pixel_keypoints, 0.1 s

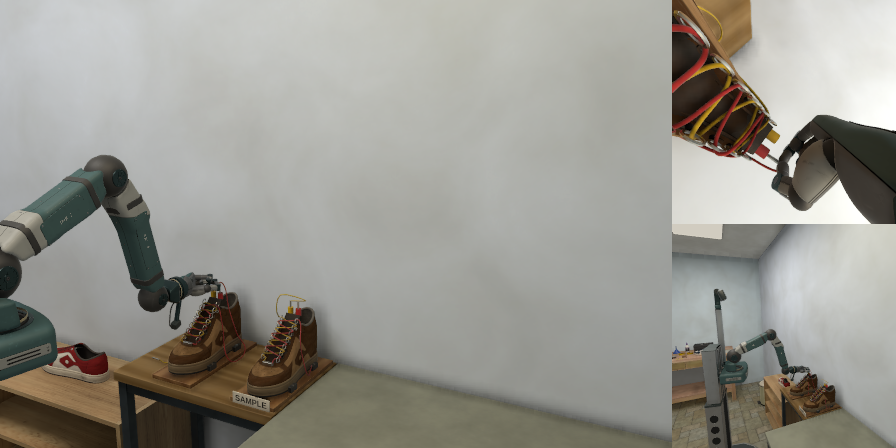R -324 169 1978, 92 -1 40, -38 -28 88, 0, tips 17 39 106, 19 52 109, 7 45 63. Camera 876, 0 -97 -25

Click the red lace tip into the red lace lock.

R343593501t503512493i503488492m500500500
